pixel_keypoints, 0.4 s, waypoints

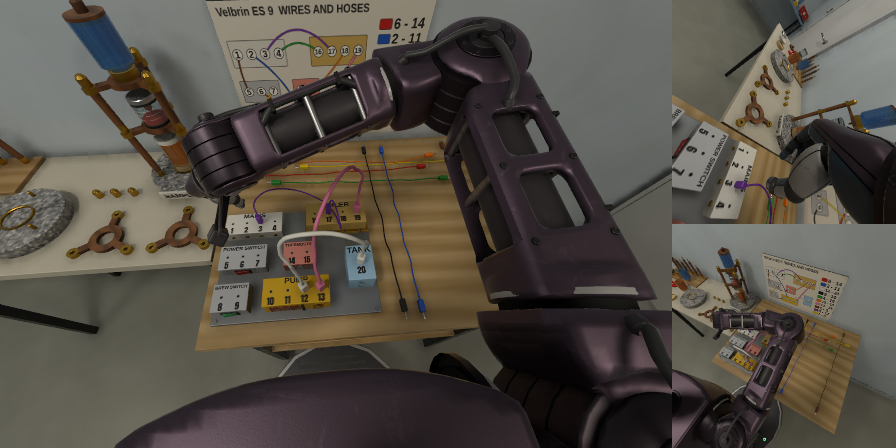R -188 -40 435, 11 23 97, -95 -25 17, 15, tips 13 20 104, 13 59 105, 6 37 62, -8 34 55, -18 33 50. Base. Head -5 57. Camera 517, 0 -54 -84

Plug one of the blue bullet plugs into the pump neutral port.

R365349413424407441403399443t500500500i500500500m500500500r500500500l501500499 B500500500 E499500
